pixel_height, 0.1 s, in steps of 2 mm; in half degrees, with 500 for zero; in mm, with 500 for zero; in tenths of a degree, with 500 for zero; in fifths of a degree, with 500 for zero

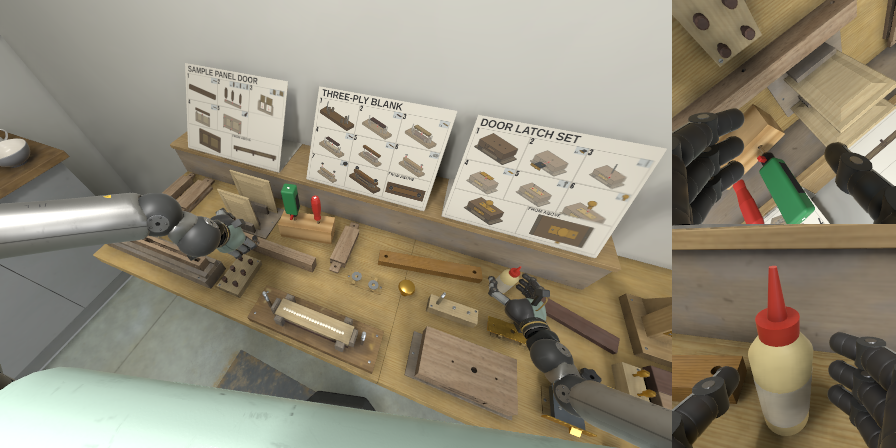R 508 737 361, 12 31 94, 99 -2 -12, 69, tips 0 -44 145, 23 43 146, 0 42 147, -23 43 147. L -273 588 446, -4 77 64, -53 -55 64, 62, tips 0 41 145, 23 -38 147, 0 -39 147, -23 -39 147. Base. Head 7 52. Camera 1622, -1 78 62, 100 1 0

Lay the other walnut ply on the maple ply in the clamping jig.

R508282443500500500501t500500500i500500500m500500500r500500500 L238230517500500500501t500500500i500500500m500500500r500500500 B500500500
